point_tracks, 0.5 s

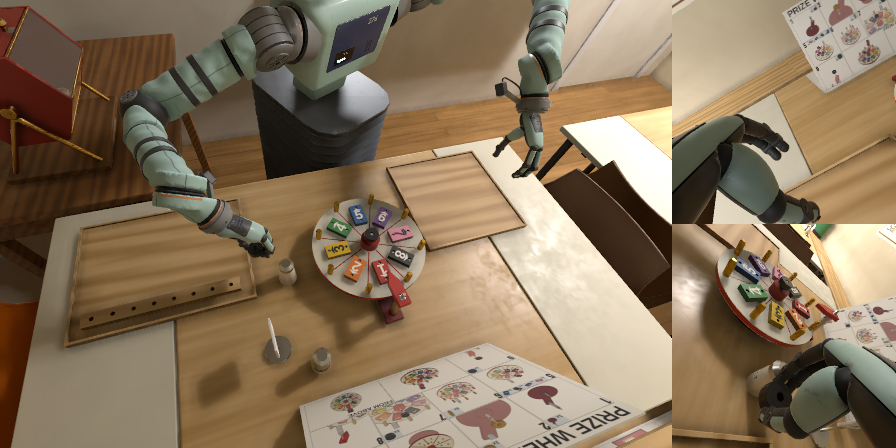R -170 51 670, -7 54 84, 98 19 -4, 23, tips 13 21 104, 18 57 105, 4 57 105. L 400 -142 742, -33 62 71, -40 -77 49, 57, tips 13 -4 104, 18 -74 105, 4 -74 105. Base. Camera 706, 7 -55 -83
0: (245.2, 215.1, 0.569)
1: (244.5, 245.2, 0.671)
2: (264.4, 249.2, 0.669)
3: (0.013, 0.021, 0.104)
4: (0.018, 0.057, 0.105)
5: (0.004, 0.057, 0.105)
10: (547.5, 118.4, 0.657)
11: (495.5, 151.4, 0.761)
12: (517.5, 173.9, 0.723)
13: (0.013, -0.004, 0.104)
14: (0.018, -0.074, 0.105)
15: (0.004, -0.074, 0.105)
base: (0.000, 0.000, 0.000)

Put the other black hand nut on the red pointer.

0: (318.8, 230.8, 0.529)
1: (310.2, 262.7, 0.628)
2: (324.6, 262.5, 0.630)
3: (0.016, 0.046, 0.095)
4: (0.017, 0.041, 0.099)
5: (0.004, 0.048, 0.102)
10: (547.6, 118.3, 0.657)
11: (495.4, 151.2, 0.761)
12: (517.6, 173.9, 0.723)
